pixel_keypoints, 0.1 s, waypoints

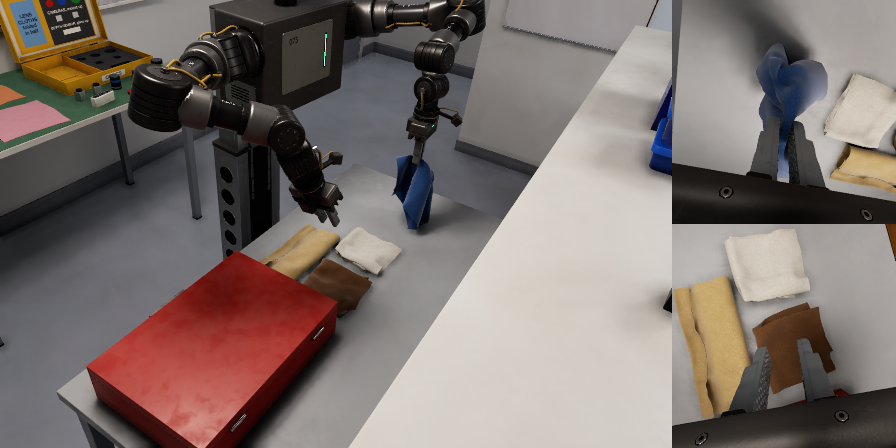R -17 -12 1228, 30 59 75, 81 26 -53, 27. L 234 -188 1480, -9 83 55, -46 45 -76, 10. Base. Camera 941, 7 -80 -60

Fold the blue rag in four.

R475442500484487500500495500 L588340499578401501581397497 B500500500
